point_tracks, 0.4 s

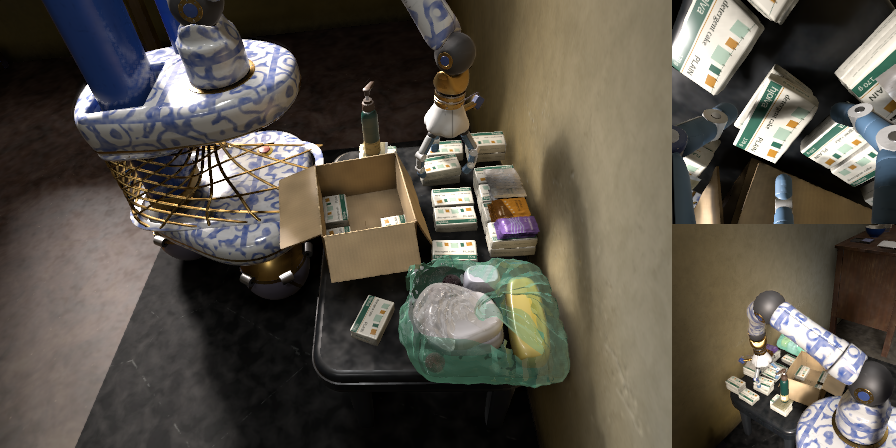R 232 -137 1095, 5 71 71, 11 70 -71, 93, tips 0 -55 147, 48 27 147, -47 27 147. Base. Camera 777, -13 -69 -71
0: (446.2, 114.0, 1.010)
1: (433.9, 145.8, 1.135)
2: (447.1, 177.2, 1.055)
3: (0.000, -0.055, 0.147)
4: (0.048, 0.027, 0.147)
5: (-0.047, 0.027, 0.147)
base: (0.000, 0.000, 0.000)

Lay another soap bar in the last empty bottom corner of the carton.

0: (446.2, 119.6, 1.019)
1: (435.4, 153.6, 1.136)
2: (445.8, 178.7, 1.072)
3: (0.000, -0.042, 0.147)
4: (0.037, 0.021, 0.147)
5: (-0.036, 0.021, 0.147)
